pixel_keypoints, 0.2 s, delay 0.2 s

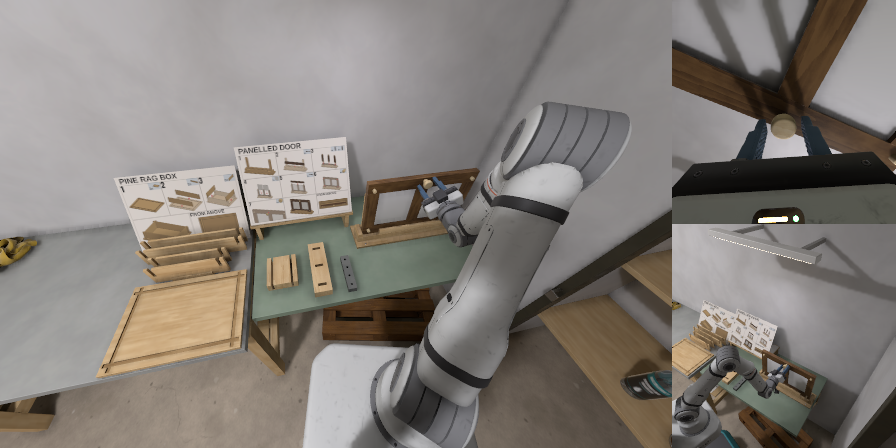R 320 -136 778, -19 -72 67, -86 46 25, 45. Base. Camera 766, 0 -68 -73

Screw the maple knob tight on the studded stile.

R614486467604441466587457475 B500500500
